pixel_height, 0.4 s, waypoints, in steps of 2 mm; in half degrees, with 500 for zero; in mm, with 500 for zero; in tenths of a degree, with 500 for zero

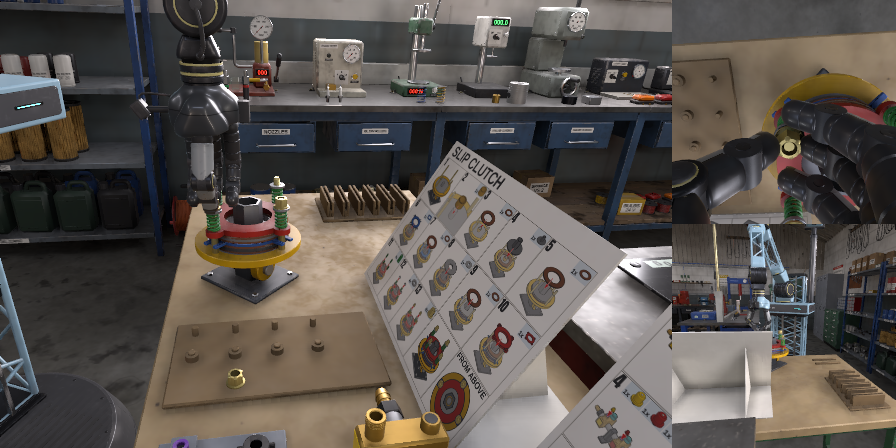R -187 279 702, 0 100 1, -7 -1 100, 14, tips 0 -15 174, 30 7 174, 0 22 179, -30 6 174. Base. Camera 1308, 2 41 91, 100 -4 0

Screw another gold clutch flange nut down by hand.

R209195515499598501486t500512496i500500501m500483495r500501501 B500500500
